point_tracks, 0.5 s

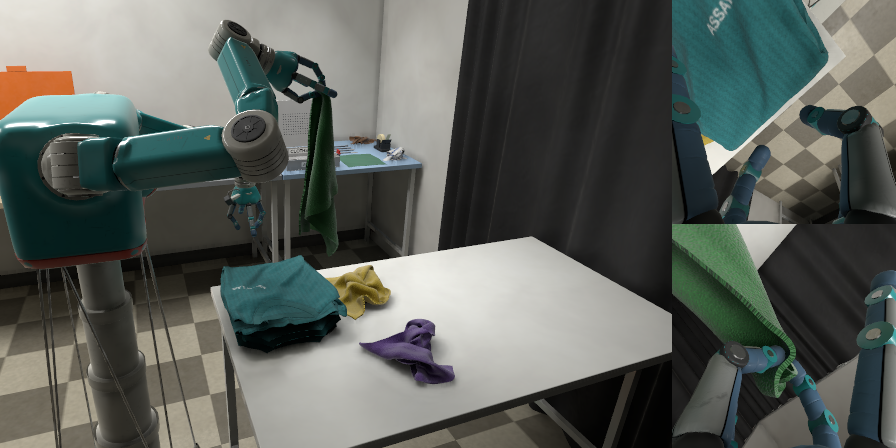R -35 -297 1089, 82 29 49, 42 -89 -19, 2, tips 0 -8 120, 85 0 117, 0 7 120, -75 0 122. L -268 3 1492, -3 93 38, -93 11 -35, 40, tips 0 27 123, 95 0 110, 0 -26 123, -94 0 111. Base. Camera 1615, 3 -92 -39
0: (270.5, 63.7, 1.030)
1: (316.9, 92.6, 1.091)
2: (321.0, 83.1, 1.086)
3: (0.000, -0.008, 0.120)
4: (0.085, 0.000, 0.117)
5: (0.000, 0.007, 0.120)
6: (-0.075, 0.000, 0.122)
10: (244.4, 186.2, 1.447)
11: (236.2, 225.3, 1.482)
12: (255.8, 223.0, 1.503)
13: (0.000, 0.027, 0.123)
14: (0.095, 0.000, 0.110)
15: (0.000, -0.026, 0.123)
16: (-0.094, 0.000, 0.111)
base: (0.000, 0.000, 0.000)

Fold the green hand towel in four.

0: (270.3, 63.3, 1.031)
1: (317.0, 91.3, 1.092)
2: (320.7, 82.7, 1.088)
3: (0.000, 0.009, 0.108)
4: (0.085, 0.000, 0.118)
5: (0.000, -0.018, 0.100)
10: (244.4, 186.2, 1.447)
11: (236.2, 225.3, 1.482)
12: (255.8, 223.0, 1.502)
14: (0.097, 0.000, 0.108)
16: (-0.097, 0.000, 0.107)
base: (0.000, 0.000, 0.001)
